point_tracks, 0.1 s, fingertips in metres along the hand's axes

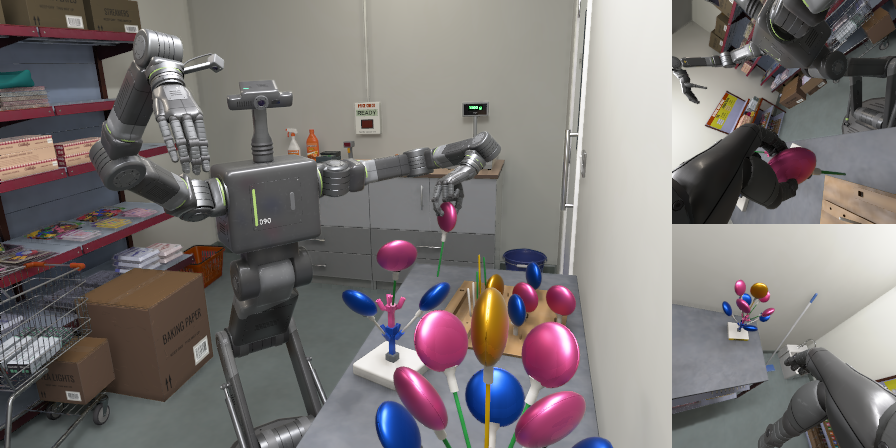R -255 -112 943, 6 96 28, 47 22 -85, 96, tips 15 -12 123, 21 106 124, 4 106 125, -13 107 122, -28 104 102. L 328 -37 1533, -4 100 -1, 96 4 27, 33, tips 15 -26 124, 22 -74 127, 3 -73 127, -10 -40 66, -21 -39 60. Base. Camera 1547, -6 -96 -28
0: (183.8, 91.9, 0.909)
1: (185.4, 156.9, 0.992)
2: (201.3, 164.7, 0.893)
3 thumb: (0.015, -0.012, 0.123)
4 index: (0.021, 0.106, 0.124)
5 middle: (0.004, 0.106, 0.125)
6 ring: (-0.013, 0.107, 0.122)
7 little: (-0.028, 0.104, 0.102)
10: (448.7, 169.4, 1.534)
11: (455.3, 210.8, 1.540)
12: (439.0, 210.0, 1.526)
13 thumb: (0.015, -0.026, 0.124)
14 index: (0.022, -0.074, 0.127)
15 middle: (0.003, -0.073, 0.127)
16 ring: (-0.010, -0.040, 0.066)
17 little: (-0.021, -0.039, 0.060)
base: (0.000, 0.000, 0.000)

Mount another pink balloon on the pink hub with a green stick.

0: (183.6, 91.9, 0.909)
1: (185.3, 156.9, 0.992)
2: (201.1, 164.6, 0.894)
10: (442.1, 162.6, 1.490)
11: (444.1, 205.4, 1.493)
12: (431.9, 203.9, 1.483)
13 thumb: (0.016, -0.043, 0.119)
14 index: (0.022, -0.066, 0.125)
15 middle: (0.004, -0.063, 0.124)
